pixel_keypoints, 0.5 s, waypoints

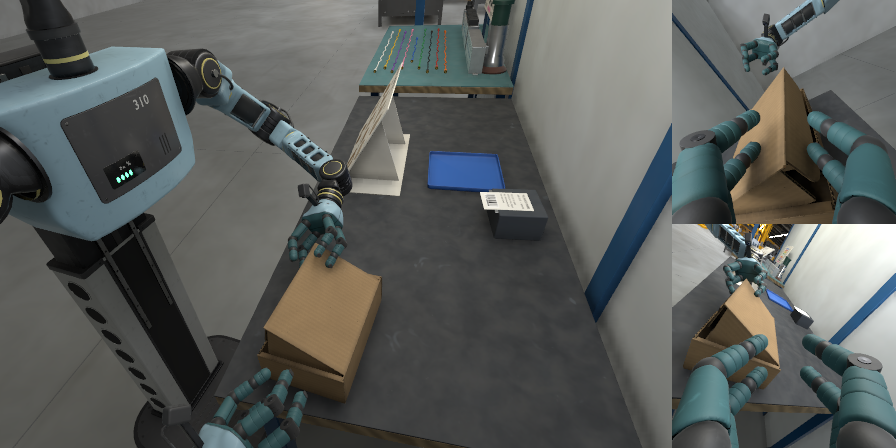R -76 221 505, 53 -47 71, 70 -23 -68, 32, tips 19 -23 132, 19 25 131, -19 25 131, -19 -26 131. L -48 67 739, -22 78 -59, -82 18 55, 44, tips 18 30 131, 19 -31 131, -19 -32 132, -19 32 131. Base. Camera 1435, -6 -79 -62

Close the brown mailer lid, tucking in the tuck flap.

R406800456438702493460709548t500511500i500491500m500489500r500509500 L487491518457560516483561530i500500500m500503499r500493500 B500500500
